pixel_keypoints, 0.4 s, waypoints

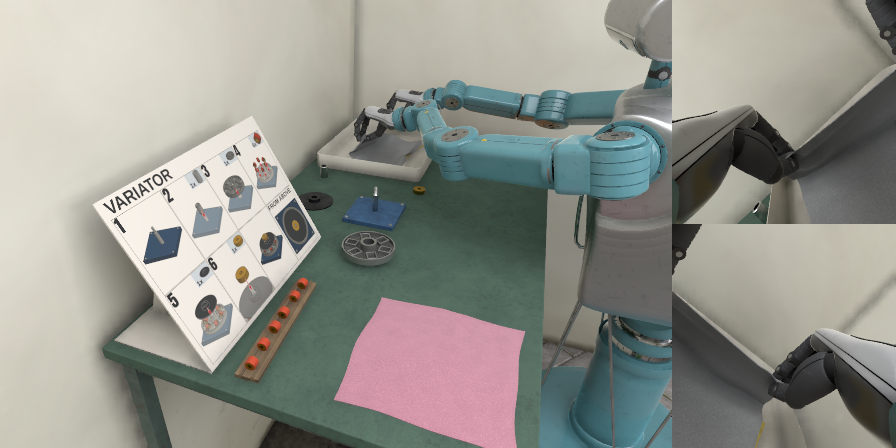R 174 -344 1541, -50 55 67, -70 -71 6, 0, tips 16 32 123, 22 45 124, 5 46 125. L 73 -257 1392, -50 55 67, 70 71 -6, 0, tips 16 -34 123, 20 -46 124, 4 -43 124. Base. Camera 565, 0 -86 -50

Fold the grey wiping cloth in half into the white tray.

R579305499560352498556346499t501512496i498491496m500495497 L551330499533380498528374499t501488496i500510496m500502498
